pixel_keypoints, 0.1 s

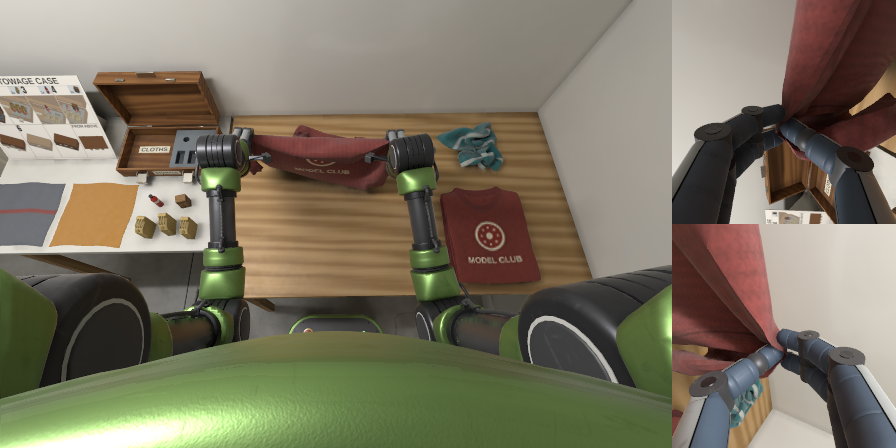R 156 -232 836, 0 -64 76, -4 -76 -64, 0, tips 0 -9 145, 12 2 146, -12 3 147. L -244 -236 838, -1 -65 76, -9 76 64, 0, tips 0 6 145, 12 -7 146, -12 -6 146. Base. Head 0 68. Camera 1021, 0 -37 -93

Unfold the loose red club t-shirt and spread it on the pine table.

Rt500528483i500477487m500477487 L401403500t500473482i500522488m500522488
